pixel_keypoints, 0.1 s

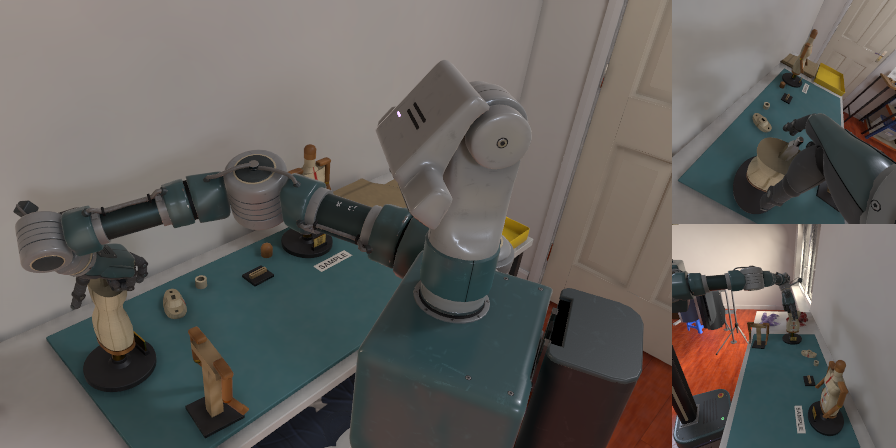R -412 116 1054, -24 70 67, 68 -37 63, 96, tips 15 -12 123, 24 104 125, 6 106 126, -10 40 66, -22 39 59. Base. Camera 891, 5 -84 -54

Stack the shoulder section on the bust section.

R272524499242614498301572499t500500500i500501500m500500500r500500500l500500499 B500500500
